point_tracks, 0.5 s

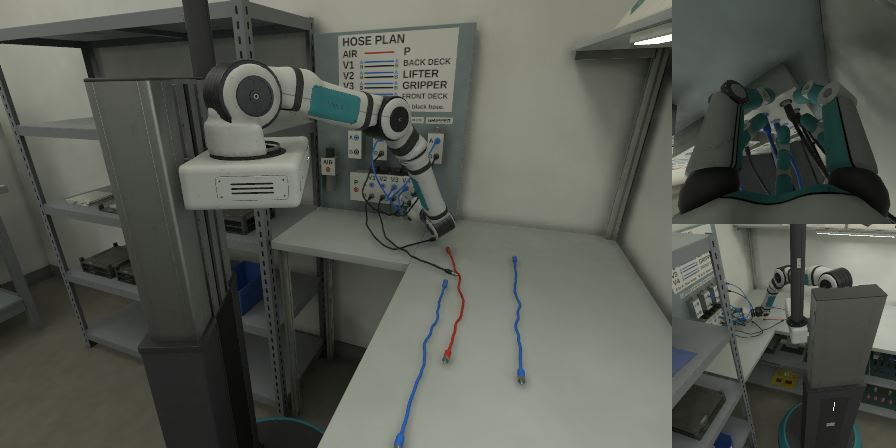R 279 -80 1360, -17 -31 94, -98 17 -12, 44, tips 0 -31 147, 29 -9 146, 18 25 147, -18 24 146, -29 -10 146. Base. Camera 530, -2 -93 -37
0: (422.9, 210.5, 1.248)
1: (418.6, 200.1, 1.364)
2: (401.9, 202.9, 1.357)
3: (0.000, -0.031, 0.147)
4: (0.029, -0.009, 0.146)
5: (0.018, 0.025, 0.147)
6: (-0.018, 0.024, 0.146)
7: (-0.029, -0.010, 0.146)
base: (0.000, 0.000, 0.000)

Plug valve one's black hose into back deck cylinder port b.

0: (441.6, 214.0, 1.183)
1: (436.7, 204.1, 1.301)
2: (419.1, 208.2, 1.296)
3: (0.000, -0.031, 0.146)
4: (0.029, -0.010, 0.147)
6: (-0.018, 0.025, 0.146)
